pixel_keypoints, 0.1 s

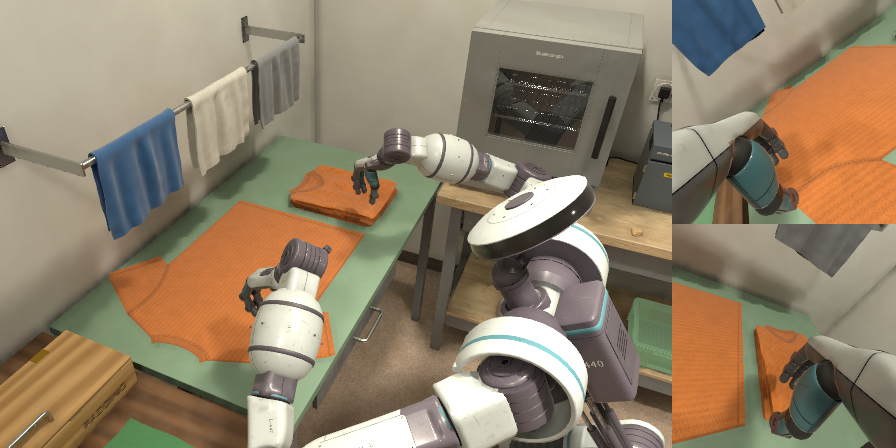R 99 -99 1877, -1 82 57, -51 -50 70, 49, tips 21 22 153, 30 93 155, 6 92 155. L -165 218 1428, -2 82 57, 88 29 -39, 50, tips 22 -22 153, 30 -93 155, 6 -92 155. Base. Camera 1938, 1 -82 -57

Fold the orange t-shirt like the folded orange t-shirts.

R527412501532465503520454498t500502500i500495500m500497500 L441576506454638506433625504t500499500i500504500m500502500 B500500500
